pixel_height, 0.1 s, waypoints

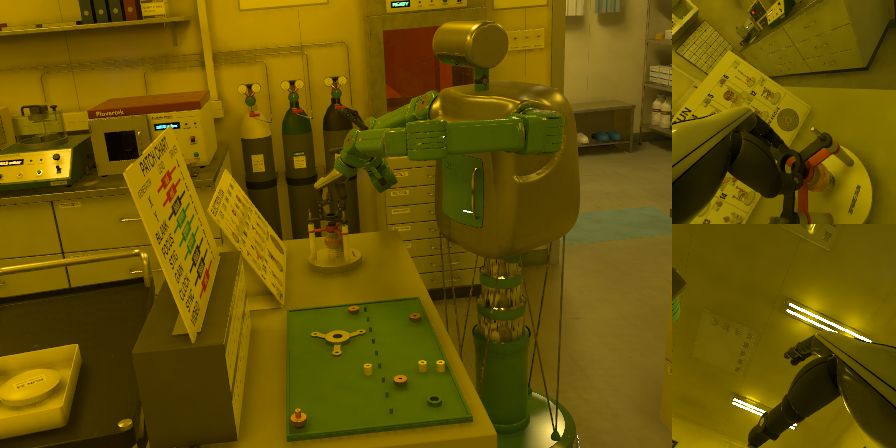R -21 354 1924, -85 -36 -37, 33 -93 15, 96, tips 15 -12 123, 21 106 124, 4 106 125. L -57 553 1784, 0 100 -1, 94 -1 -35, 20, tips 14 -22 124, 15 -69 125, 7 -45 62. Base. Camera 702, -2 31 95, 100 8 0

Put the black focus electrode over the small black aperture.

R338131347500500500500t500500500i500500500m500500500 L330215140500500499485t501482495i503516496m500501501 B500500500
